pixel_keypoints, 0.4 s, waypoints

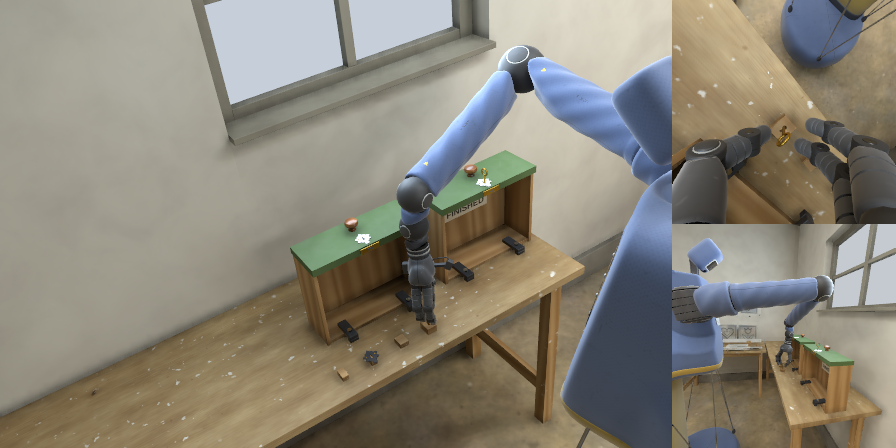R 254 234 1709, 21 87 44, -27 48 -83, 37, tips 0 -28 177, 15 37 178, -15 25 178. Base. Camera 1268, -15 -81 -57

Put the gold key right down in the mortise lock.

R585571500592622492591630508t500523497i500500500m500480496 B500500500
